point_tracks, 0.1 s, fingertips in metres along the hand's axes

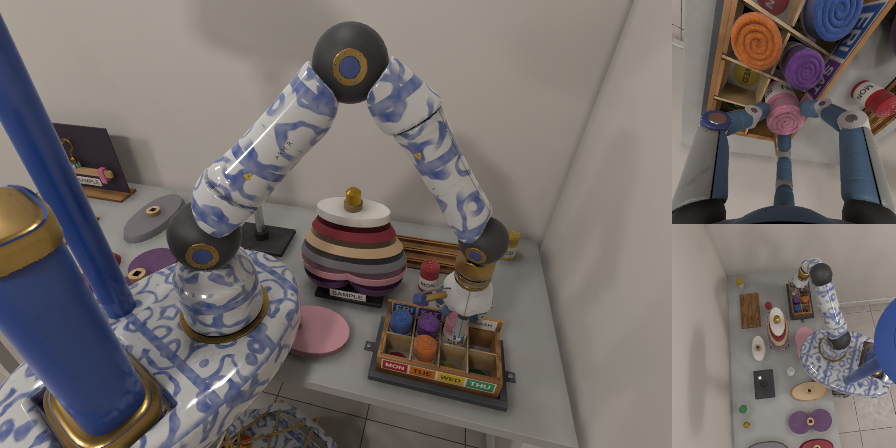R 245 193 790, 8 67 74, 31 -72 62, 40, tips 0 -26 146, 26 15 146, -24 14 146. Base. Camera 740, -2 -80 -60
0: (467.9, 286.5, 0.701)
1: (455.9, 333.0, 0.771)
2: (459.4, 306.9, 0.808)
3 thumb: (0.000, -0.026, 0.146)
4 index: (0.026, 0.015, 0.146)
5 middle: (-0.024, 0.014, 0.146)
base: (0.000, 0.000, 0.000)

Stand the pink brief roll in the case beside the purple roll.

0: (465.0, 294.9, 0.714)
1: (454.1, 336.6, 0.789)
2: (456.8, 316.9, 0.817)
3 thumb: (0.000, -0.012, 0.141)
4 index: (0.007, 0.004, 0.138)
5 middle: (-0.005, 0.004, 0.138)
